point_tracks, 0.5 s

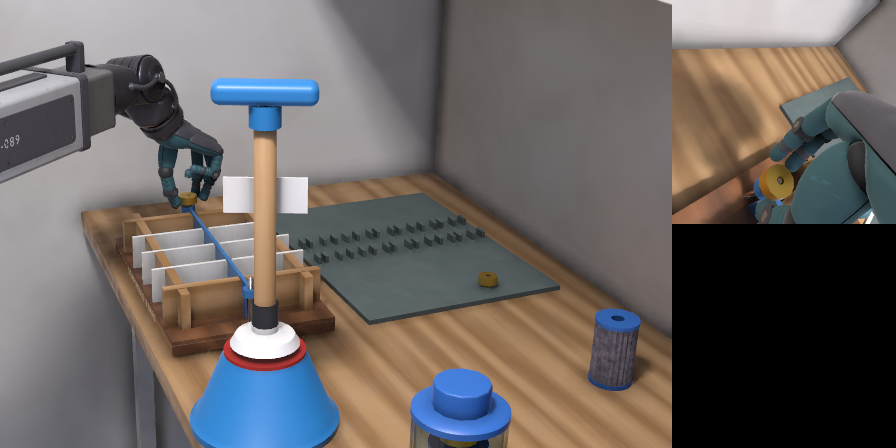R -225 -45 1709, -3 93 36, 64 -26 72, 33, tips 14 22 122, 24 70 123, 6 71 123, -8 29 72, -18 31 63. Base. Camera 683, 2 -93 -37
0: (185.6, 117.9, 1.666)
1: (174.3, 198.2, 1.690)
2: (200.1, 189.6, 1.729)
3: (0.014, 0.022, 0.122)
4: (0.024, 0.070, 0.123)
5: (0.006, 0.071, 0.123)
6: (-0.008, 0.029, 0.072)
7: (-0.018, 0.031, 0.063)
base: (0.000, 0.000, 0.000)

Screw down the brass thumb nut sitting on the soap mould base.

0: (185.0, 117.8, 1.667)
1: (191.8, 198.8, 1.689)
2: (182.6, 188.9, 1.730)
3: (0.015, 0.027, 0.122)
4: (0.024, 0.067, 0.123)
5: (0.006, 0.068, 0.123)
6: (-0.009, 0.031, 0.078)
7: (-0.018, 0.032, 0.071)
